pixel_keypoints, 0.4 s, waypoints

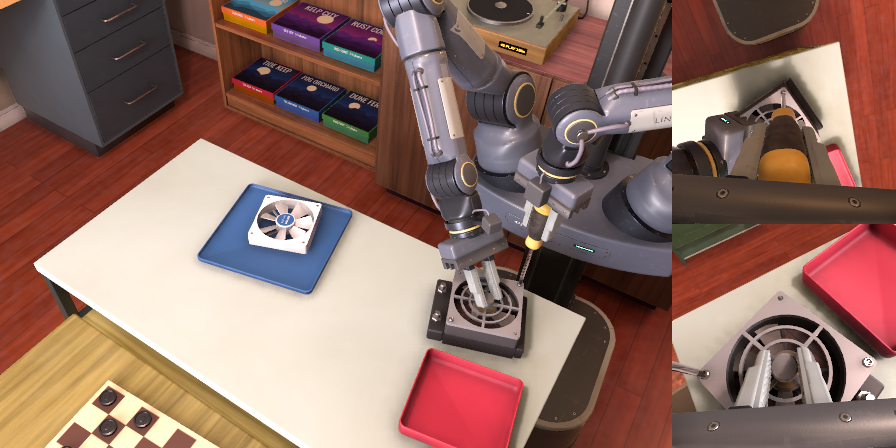R 271 128 1106, 32 93 16, -87 36 -35, 24. L 336 3 1030, 1 69 72, 58 59 -57, 31. Base. Camera 963, 0 -70 -72

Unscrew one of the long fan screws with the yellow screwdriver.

R631514501656602499643611504 L719423502712506514690502490 B500500500
